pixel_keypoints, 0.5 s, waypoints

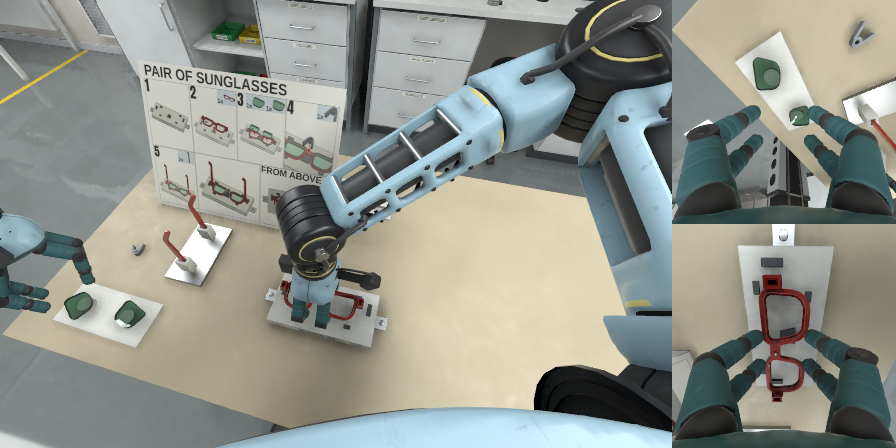R -28 129 497, 0 58 81, -24 79 -56, 41, tips 19 -29 131, 19 29 131, -19 29 131, -19 -29 131. L -439 98 460, 18 71 68, 71 -57 42, 48, tips 19 32 131, 19 -32 131, -19 -32 131, -19 32 131. Base. Camera 534, 0 -58 -81

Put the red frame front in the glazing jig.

R485568529492595515484632533t500502499i500497499m500497499r500504499 L154512500252568502202611498t500500500i500500500m500500500r500500499 B500500500
